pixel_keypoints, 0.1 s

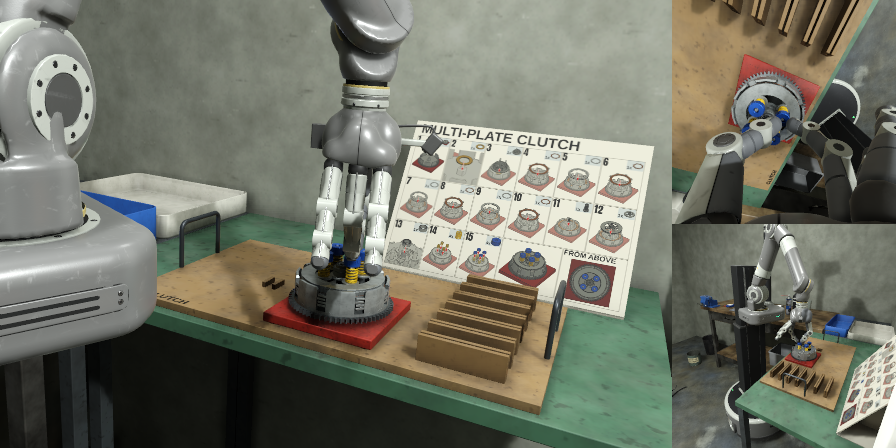R 24 23 811, -7 97 25, -10 24 -96, 5, tips 0 -15 176, 30 119 162, 0 13 178, -30 122 159. Camera 360, 7 -96 -25

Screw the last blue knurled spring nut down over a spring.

R525391499513519501522529498t500499500i500505496m500501500r500501499
